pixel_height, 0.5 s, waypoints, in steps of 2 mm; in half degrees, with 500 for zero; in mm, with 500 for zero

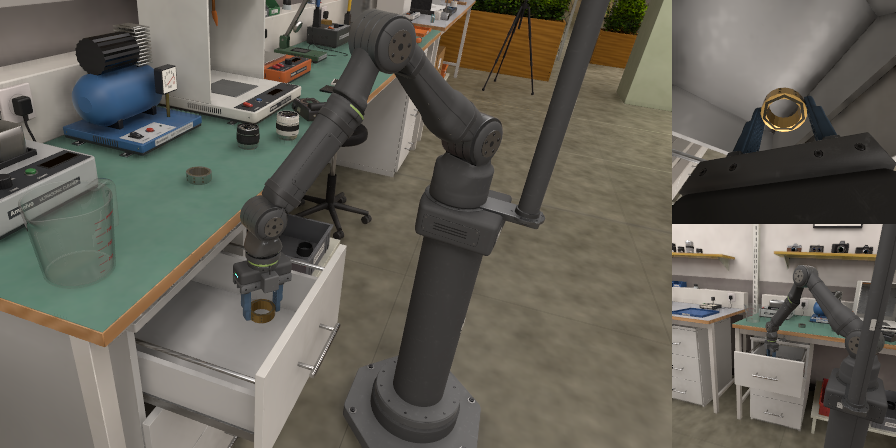R -93 705 840, 0 100 0, 85 0 52, 57. Camera 1424, 5 50 87, 100 -9 0

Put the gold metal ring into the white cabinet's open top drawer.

R255346302500500500490
